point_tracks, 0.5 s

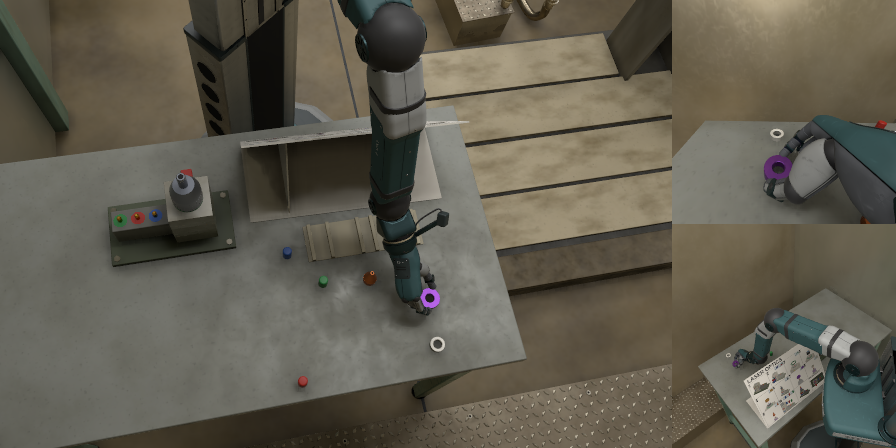R 188 148 1318, 50 44 75, -24 90 -37, 22, tips 15 21 124, 15 73 125, 7 44 67. Base. Camera 1296, 8 -36 -93
0: (403.3, 273.9, 1.228)
1: (430.0, 286.6, 1.326)
2: (426.2, 306.1, 1.311)
3: (0.015, 0.021, 0.124)
4: (0.015, 0.073, 0.125)
5: (0.007, 0.044, 0.067)
base: (0.000, 0.000, 0.000)

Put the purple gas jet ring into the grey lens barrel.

0: (380.2, 254.7, 1.123)
1: (409.9, 277.6, 1.215)
2: (405.9, 290.4, 1.205)
3: (0.016, 0.033, 0.122)
4: (0.016, 0.060, 0.123)
5: (0.007, 0.045, 0.064)
